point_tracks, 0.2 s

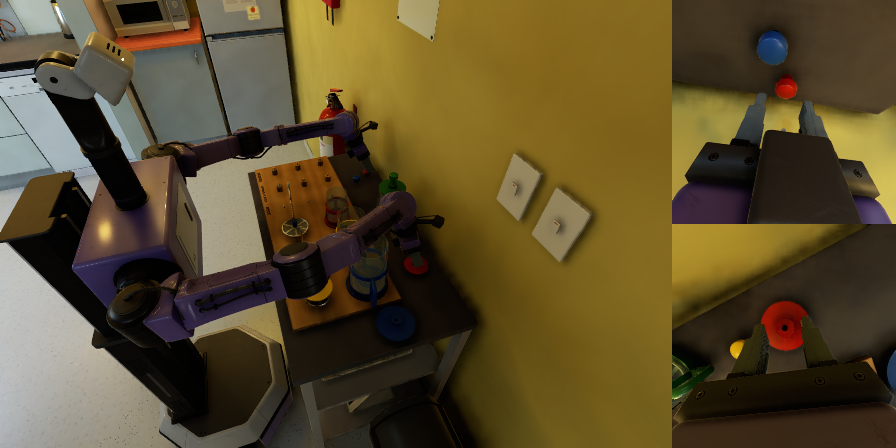R 234 93 1008, 38 65 66, 3 70 -71, 42. L 121 -229 1337, 41 56 72, -30 -66 69, 44. Base. Camera 818, -3 -71 -70
0: (405.2, 228.5, 0.929)
1: (413.4, 246.9, 1.030)
2: (417.6, 263.2, 0.986)
10: (354.6, 141.2, 1.251)
11: (363.3, 159.4, 1.359)
12: (369.2, 168.4, 1.315)
base: (0.000, 0.000, 0.000)

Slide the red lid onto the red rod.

0: (404.7, 230.9, 0.935)
1: (412.8, 249.0, 1.036)
2: (417.0, 265.2, 0.992)
